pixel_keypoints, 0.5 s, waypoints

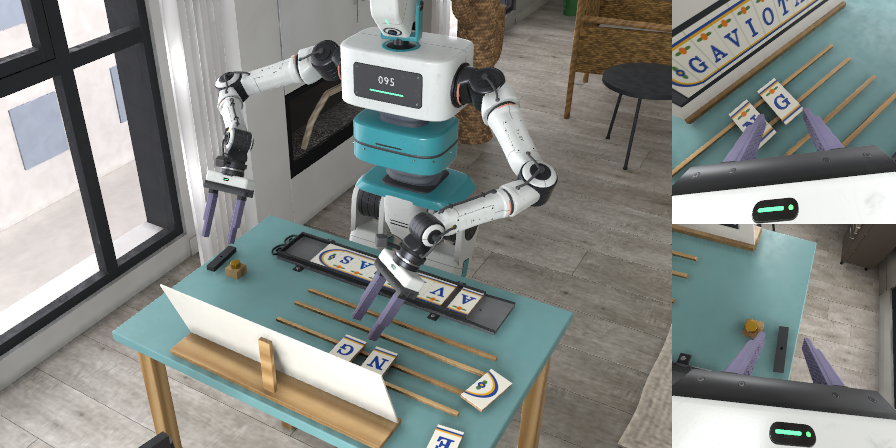R -314 32 2043, -22 97 3, -89 -21 41, 70. L 68 226 1724, -50 83 24, -40 -47 79, 70. Base. Camera 1168, -4 -85 -52

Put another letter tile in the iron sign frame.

R392451500396522500369511500 L522587503490653478522674494 B500500500
